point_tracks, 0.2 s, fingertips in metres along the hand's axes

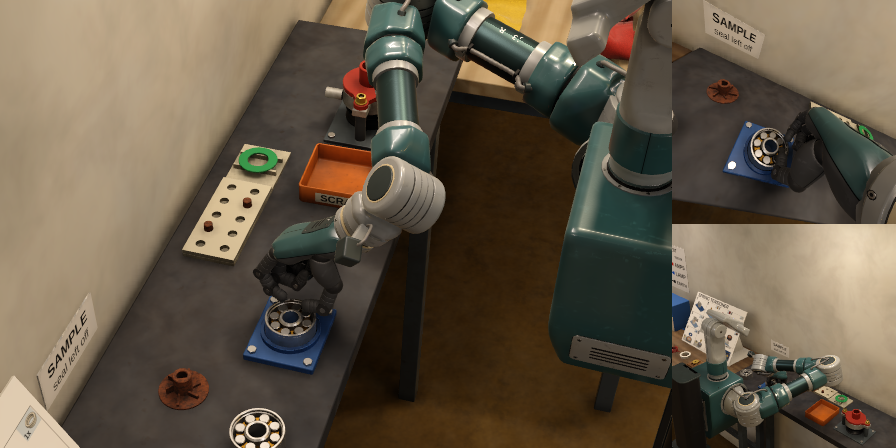R -51 101 1370, -13 83 55, -90 -33 28, 10, tips 18 29 106, 18 65 108, 6 43 74, -10 41 64, -21 39 58. Camera 1025, 1 -74 -67
0: (304.9, 225.0, 1.304)
1: (304.2, 310.1, 1.366)
2: (282.7, 301.7, 1.374)
3 thumb: (0.018, 0.029, 0.106)
4 index: (0.018, 0.065, 0.108)
5 middle: (0.006, 0.043, 0.074)
6 ring: (-0.010, 0.041, 0.064)
7 little: (-0.021, 0.039, 0.058)

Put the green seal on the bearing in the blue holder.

0: (304.6, 217.4, 1.301)
1: (304.4, 303.3, 1.363)
2: (281.8, 294.5, 1.372)
3 thumb: (0.018, 0.028, 0.106)
4 index: (0.018, 0.066, 0.108)
5 middle: (0.006, 0.044, 0.073)
6 ring: (-0.010, 0.041, 0.065)
7 little: (-0.021, 0.040, 0.059)
